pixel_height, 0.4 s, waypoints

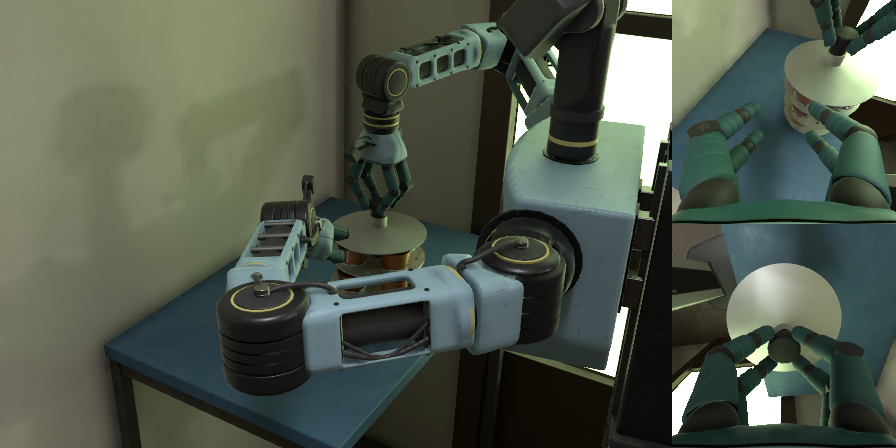R 75 578 1245, 0 100 0, -78 0 62, 17, tips 19 -17 130, 19 16 130, -19 17 130, -19 -15 130. L -32 605 1132, 14 57 81, 98 0 -17, 49, tips 19 33 131, 19 -33 131, -19 -32 131, -19 33 131. Base. Camera 825, 0 45 89, 100 0 0

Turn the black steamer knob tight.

R378193262500501500533t500484501i500517501m500517501r500481502 L315244221500500500499t500500500i500500500m500500500r500500500
